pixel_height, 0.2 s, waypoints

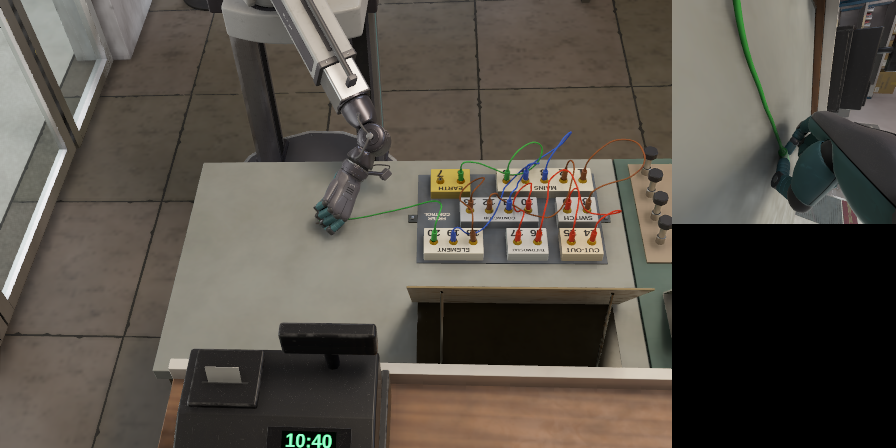R -177 1485 1266, -73 68 2, -2 0 -100, 0, tips 18 40 103, 19 61 104, 7 33 77, -8 29 70, -16 30 61. Base. Camera 1484, -7 76 64, 100 9 0

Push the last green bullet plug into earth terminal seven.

R319218009500500502500t500506496i501493497m500499496r500499496l500501498 B500500500
